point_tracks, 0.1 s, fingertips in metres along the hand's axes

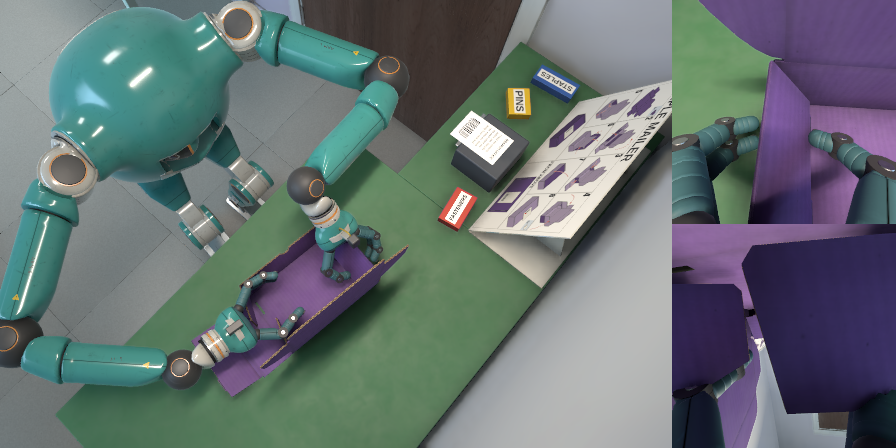R -104 143 1103, 77 -54 34, -62 -76 21, 70, tips 0 -44 146, 12 44 146, -12 43 147. L 51 90 1167, 46 69 56, -76 63 -17, 49, tips 0 33 133, 12 -33 136, -12 -33 137. Base. Camera 1159, -4 -32 -95
0: (232.5, 331.4, 1.062)
1: (296.6, 313.0, 1.094)
2: (269.4, 277.4, 1.112)
3 thumb: (0.000, -0.044, 0.146)
4 index: (0.012, 0.044, 0.146)
5 middle: (-0.012, 0.043, 0.147)
10: (332.9, 226.7, 1.100)
11: (346.7, 276.6, 1.161)
12: (371.2, 255.3, 1.173)
13 thumb: (0.000, 0.033, 0.133)
14 index: (0.012, -0.033, 0.136)
15 middle: (-0.012, -0.033, 0.137)
base: (0.000, 0.000, 0.000)

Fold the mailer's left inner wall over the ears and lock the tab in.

0: (234.6, 332.8, 1.082)
1: (297.6, 314.1, 1.108)
2: (270.7, 278.9, 1.127)
3 thumb: (0.000, -0.045, 0.146)
4 index: (0.012, 0.043, 0.146)
10: (335.7, 227.3, 1.104)
11: (349.3, 276.4, 1.166)
12: (372.4, 256.9, 1.177)
13 thumb: (0.000, 0.030, 0.132)
14 index: (0.012, -0.032, 0.135)
15 middle: (-0.012, -0.032, 0.136)
